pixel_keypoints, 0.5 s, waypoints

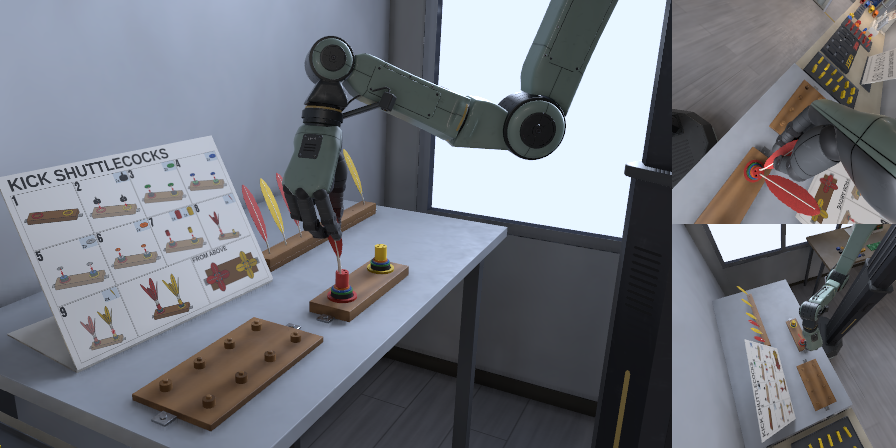R -8 5 1081, 16 80 57, -41 58 -70, 0, tips 19 44 148, 31 63 150, 8 61 150, -13 49 75. Base. Camera 1344, 1 -95 -31

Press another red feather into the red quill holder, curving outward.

R485403508498495504493505503t504530488i496485493m498486492r500501496 B500500500
